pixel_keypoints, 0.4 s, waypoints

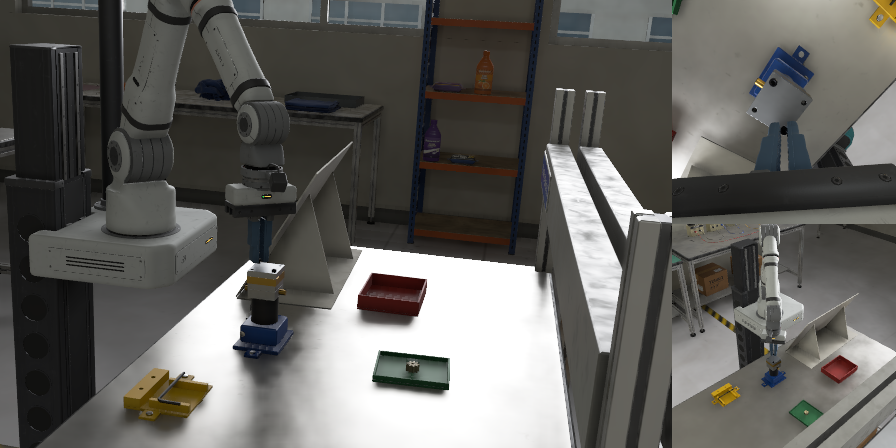R -131 52 1356, -6 97 25, -88 7 -46, 7. Base. Camera 1349, 5 -97 -25

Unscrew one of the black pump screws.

R425441500435542503411546498
